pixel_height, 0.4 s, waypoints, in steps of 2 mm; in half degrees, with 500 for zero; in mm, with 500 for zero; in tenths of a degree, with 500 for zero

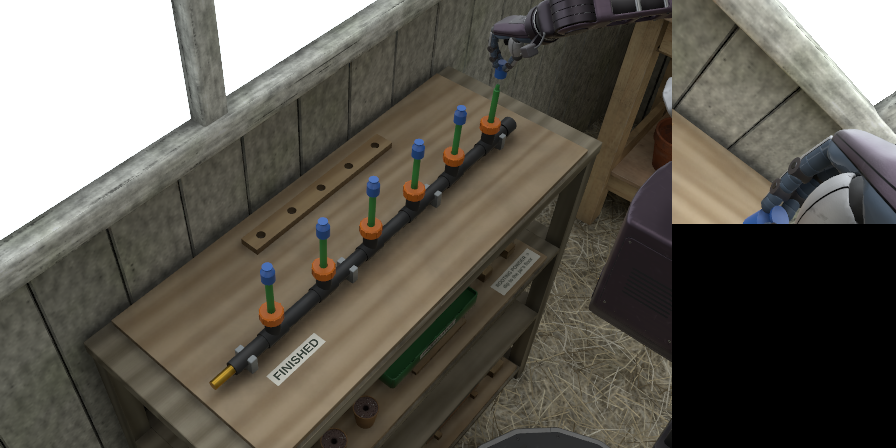R 302 846 1162, -1 99 13, -62 -11 77, 6, tips 13 28 104, 20 46 105, 5 49 105, -8 35 47, -18 35 43. Base. Camera 1960, 0 74 67, 100 -1 0

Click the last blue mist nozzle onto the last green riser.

R500063555500500500494t501511496i499495498m500495498r500500500l501499501 B500500500
